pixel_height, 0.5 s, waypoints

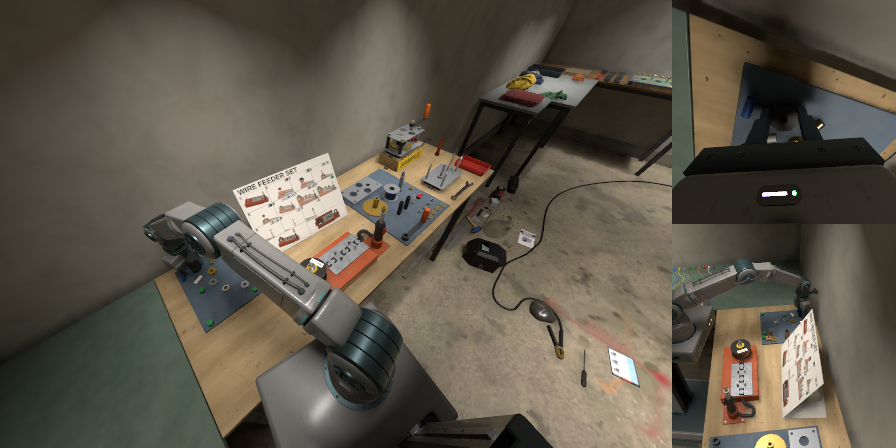R -537 739 460, 0 100 0, 39 0 92, 39. Base. Camera 765, 0 73 68, 100 0 0

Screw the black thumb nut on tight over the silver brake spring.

R202260083500505500486 B500500500
